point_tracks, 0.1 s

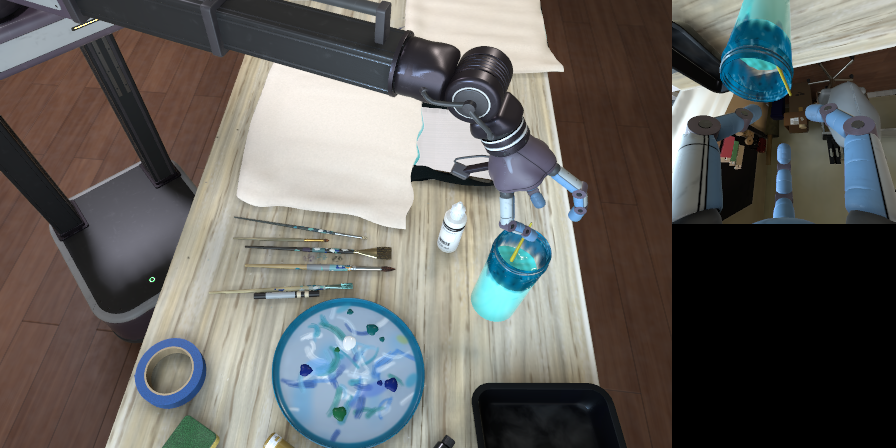R 315 -13 732, 57 64 52, 71 -70 10, 58, tips 0 -37 147, 32 18 147, -32 19 147. Camera 862, -2 -55 -83
0: (515.8, 156.9, 0.669)
1: (528.5, 232.2, 0.728)
2: (563.0, 195.9, 0.735)
3: (0.000, -0.037, 0.147)
4: (0.032, 0.018, 0.147)
5: (-0.032, 0.019, 0.147)

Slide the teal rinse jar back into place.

0: (511.6, 159.7, 0.666)
1: (520.2, 243.6, 0.719)
2: (564.5, 190.4, 0.737)
3: (0.000, -0.055, 0.147)
4: (0.048, 0.027, 0.147)
5: (-0.048, 0.028, 0.147)
